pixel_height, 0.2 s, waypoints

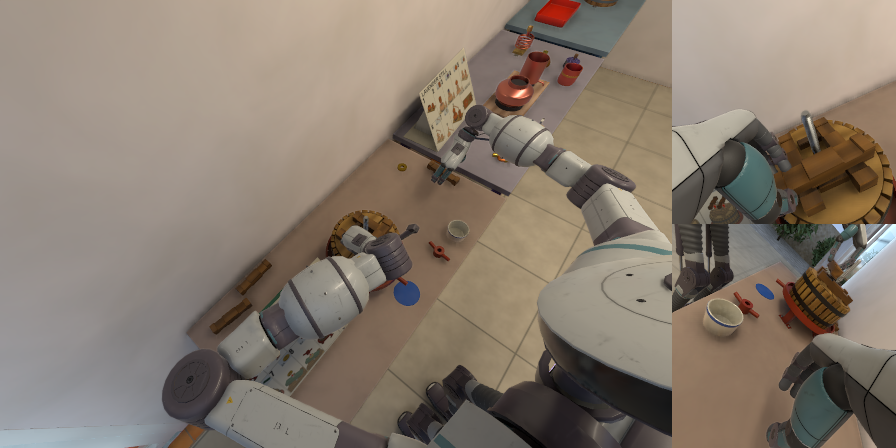R 383 995 842, -12 99 9, -70 -2 -72, 48, tips 22 24 154, 29 92 154, 6 92 155. L 32 836 426, 13 98 15, 76 0 -65, 24, tips 22 -36 153, 29 -81 154, 5 -80 154. Base. Camera 1104, -5 85 53, 100 6 0

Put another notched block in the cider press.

R447169094498503495501i500500500 L363250268500500500485t502469489i500520493m501511496 B500500500
